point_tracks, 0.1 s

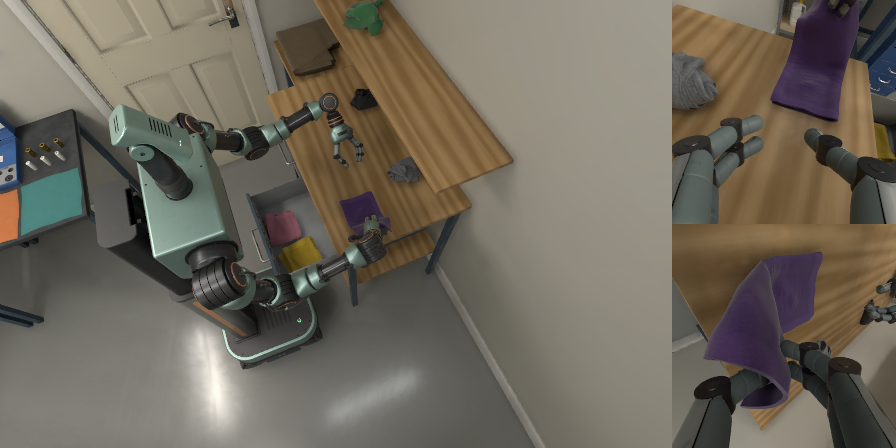R 135 -1 1366, 12 -31 94, -30 -92 -26, 0, tips 0 -12 146, 12 4 146, -12 7 147. L 62 -244 1497, 39 87 31, -82 48 -31, 39, tips 0 28 145, 12 -28 146, -12 -27 147. Base. Camera 2148, -6 -44 -90
0: (372.2, 233.9, 1.253)
1: (373.8, 225.2, 1.369)
2: (372.3, 220.0, 1.363)
3: (0.000, -0.012, 0.146)
4: (0.012, 0.004, 0.146)
5: (-0.012, 0.007, 0.147)
10: (339.2, 131.0, 1.460)
11: (344.9, 163.3, 1.488)
12: (357.2, 156.9, 1.506)
13: (0.000, 0.028, 0.145)
14: (0.012, -0.028, 0.146)
15: (-0.012, -0.027, 0.147)
base: (0.000, 0.000, 0.000)

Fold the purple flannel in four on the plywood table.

0: (372.5, 234.4, 1.252)
1: (374.1, 225.6, 1.368)
2: (372.5, 220.5, 1.362)
3: (0.000, 0.012, 0.132)
4: (0.012, -0.013, 0.137)
5: (-0.012, -0.013, 0.137)
10: (339.2, 130.9, 1.460)
11: (344.9, 163.3, 1.488)
12: (357.1, 156.8, 1.506)
14: (0.012, -0.028, 0.147)
base: (0.000, 0.001, 0.000)
